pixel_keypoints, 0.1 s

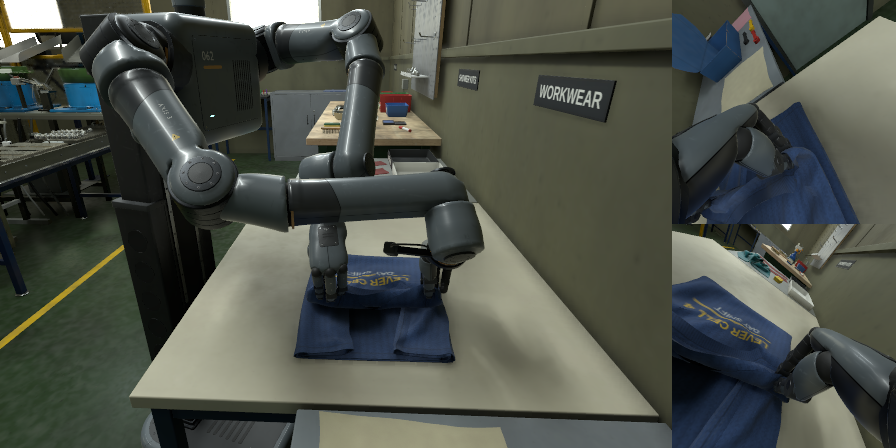R 177 120 744, 2 84 54, 21 -53 82, 0, tips 15 35 124, 23 47 124, 6 52 125, -13 47 121. L -24 127 736, 2 82 57, -13 -57 81, 1, tips 15 -35 124, 24 -50 125, 6 -54 125, -13 -48 121. Base. Camera 1268, -1 -92 -39

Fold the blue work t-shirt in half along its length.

R598522498590603499591593499t506533486i498483492m500490495r500500500 L483534491486603491486611497t506466485i499518492m500508496r500500500 B500500500
